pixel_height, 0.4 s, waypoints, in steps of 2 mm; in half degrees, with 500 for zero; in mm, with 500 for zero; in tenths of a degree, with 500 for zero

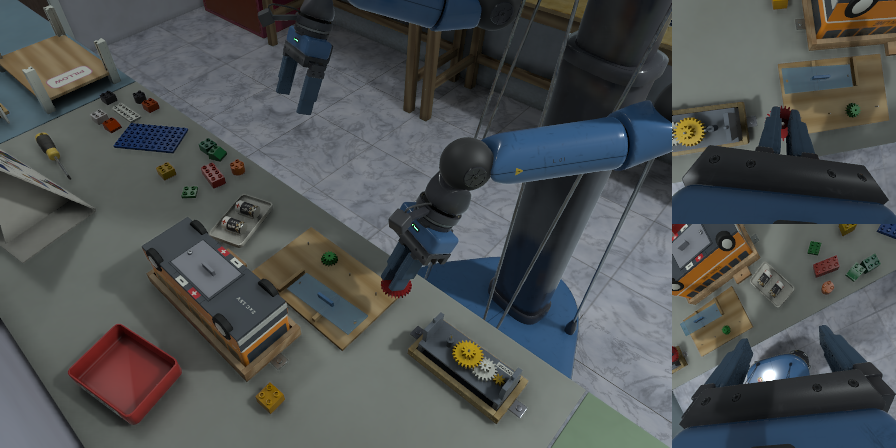R -103 549 855, -32 90 -29, -46 12 88, 94. L 70 666 499, -43 88 -22, -47 0 88, 14. Base. Camera 1568, -3 73 68, 100 4 0

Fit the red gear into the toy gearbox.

R293097510 L440306459499487499486 B500500500
